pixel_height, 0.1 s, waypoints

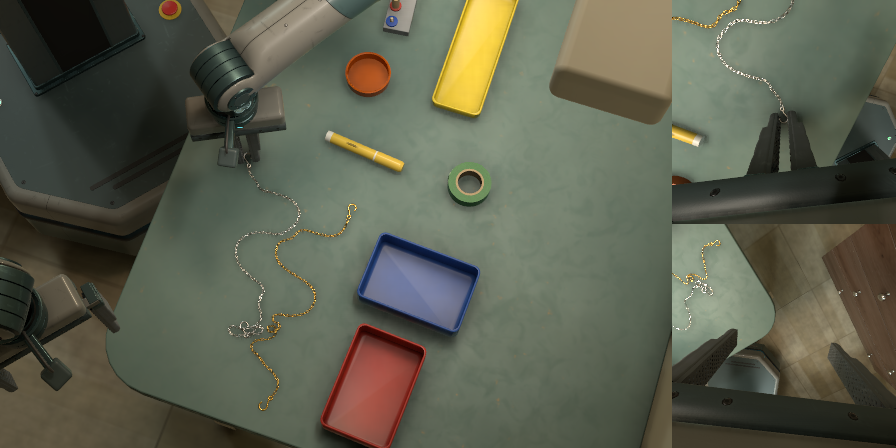R -370 1321 273, 0 100 0, -86 0 -52, 128. L -172 1525 609, 0 100 0, -99 0 -13, 12. Camera 1537, -3 95 31, 100 3 0

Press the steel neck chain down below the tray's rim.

R059350216 L254157052500498500488
